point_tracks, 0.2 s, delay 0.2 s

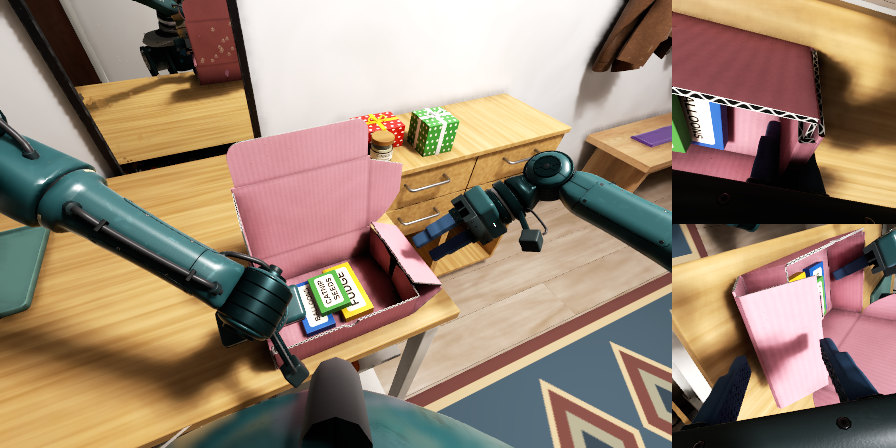R 163 40 550, -77 54 35, -58 -37 -72, 66. L -116 163 521, -15 39 91, -92 28 -27, 9. Base. Head 0 45. Camera 1314, 0 -71 -71
0: (493.0, 207.9, 0.508)
1: (437.0, 253.4, 0.581)
2: (418.7, 237.9, 0.518)
10: (260.4, 312.4, 0.412)
11: (256.3, 324.8, 0.517)
12: (273.6, 318.4, 0.525)
base: (0.000, 0.000, 0.000)
head: (-0.001, 0.785)

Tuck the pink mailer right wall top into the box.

0: (476.9, 218.7, 0.504)
1: (423.9, 262.2, 0.577)
2: (405.1, 252.0, 0.526)
10: (259.9, 312.5, 0.412)
11: (257.6, 324.5, 0.518)
12: (272.6, 318.9, 0.525)
head: (-0.002, 0.785)
